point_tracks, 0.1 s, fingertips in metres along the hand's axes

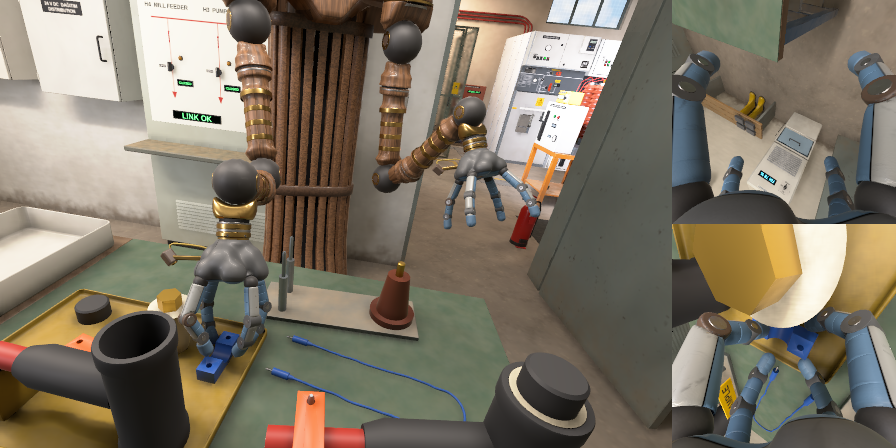R -190 206 597, -4 100 -3, 64 5 77, 63, tips 0 -39 178, 50 -1 179, 0 43 180, -31 0 181. L 396 -16 883, 15 99 -5, -72 14 68, 195, tips 0 110 179, 110 0 179, 0 -110 179, -110 0 179. Camera 497, 10 -90 -43
0: (230.8, 271.5, 0.600)
1: (205.4, 344.9, 0.565)
2: (247.0, 334.8, 0.628)
3 thumb: (0.000, -0.039, 0.178)
4 index: (0.050, -0.001, 0.179)
5 middle: (0.000, 0.043, 0.180)
6 ring: (-0.031, 0.000, 0.181)
10: (478.6, 171.7, 0.889)
11: (447.5, 222.6, 0.956)
12: (532.3, 209.9, 0.809)
13 thumb: (0.000, 0.110, 0.179)
14 index: (0.110, 0.000, 0.179)
15 middle: (0.000, -0.110, 0.179)
16 ring: (-0.110, 0.000, 0.179)

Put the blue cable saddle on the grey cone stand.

0: (230.8, 271.6, 0.600)
1: (202.1, 345.8, 0.560)
2: (249.6, 334.2, 0.633)
3 thumb: (0.000, -0.047, 0.179)
4 index: (0.050, 0.001, 0.178)
5 middle: (0.000, 0.047, 0.179)
6 ring: (-0.038, 0.000, 0.180)
10: (478.6, 171.8, 0.889)
11: (447.5, 222.6, 0.956)
12: (532.3, 209.8, 0.809)
